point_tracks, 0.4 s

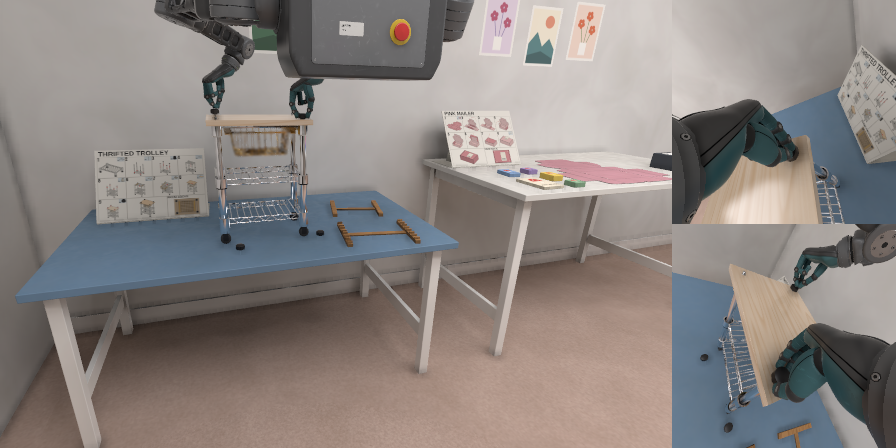R -114 -369 1267, -1 94 35, -90 -16 41, 22, tips 14 26 124, 24 62 126, 6 63 125, -10 41 63. L -428 -426 1347, -1 94 35, 80 -20 56, 0, tips 15 -42 124, 24 -50 125, 6 -50 125, -10 -42 60. Base. Camera 529, 2 -94 -34
0: (300.3, 74.5, 1.225)
1: (306.5, 113.2, 1.258)
2: (295.8, 112.7, 1.275)
3: (0.014, 0.026, 0.124)
4: (0.024, 0.062, 0.126)
5: (0.006, 0.063, 0.125)
6: (-0.010, 0.041, 0.063)
10: (211.4, 67.2, 1.305)
11: (217.7, 103.6, 1.353)
12: (212.1, 103.7, 1.342)
13: (0.015, -0.042, 0.124)
14: (0.024, -0.050, 0.125)
15: (0.006, -0.050, 0.125)
16: (-0.010, -0.042, 0.060)
base: (0.000, 0.000, 0.000)

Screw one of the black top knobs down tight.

0: (300.5, 74.1, 1.225)
1: (303.0, 112.9, 1.256)
2: (299.4, 112.3, 1.278)
3: (0.018, 0.051, 0.116)
4: (0.022, 0.049, 0.121)
5: (0.006, 0.050, 0.119)
6: (-0.010, 0.041, 0.059)
10: (211.4, 67.3, 1.305)
11: (217.7, 103.6, 1.353)
12: (212.2, 103.7, 1.342)
13: (0.016, -0.046, 0.123)
14: (0.024, -0.049, 0.125)
15: (0.006, -0.048, 0.124)
16: (-0.010, -0.041, 0.060)
